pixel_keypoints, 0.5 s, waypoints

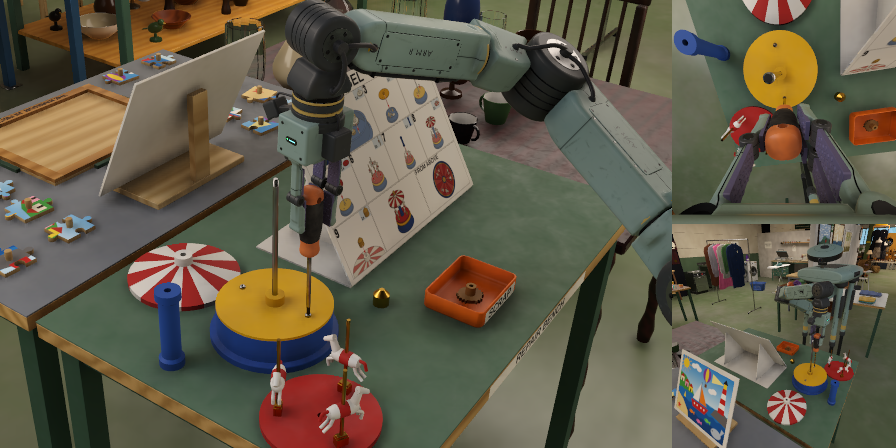R -34 -14 1192, -8 84 54, 68 -35 64, 31. Base. Camera 835, 4 -85 -52

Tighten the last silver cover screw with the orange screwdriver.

R477364499459479519489490483 B500500500
